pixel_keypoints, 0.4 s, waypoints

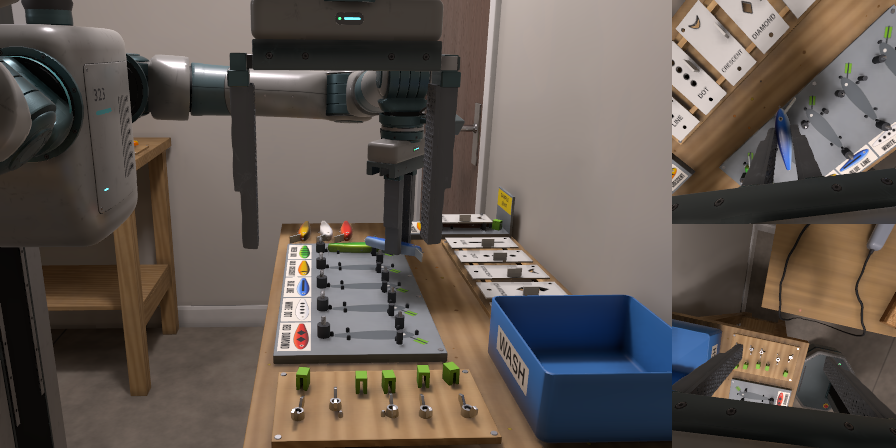R 5 3 462, -1 96 28, -99 2 -11, 128. L 97 30 940, -1 96 29, -54 24 -81, 23. Base. Camera 350, 0 -96 -28

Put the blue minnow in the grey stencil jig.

R507265500 L547421467543543467547532467 B500500500
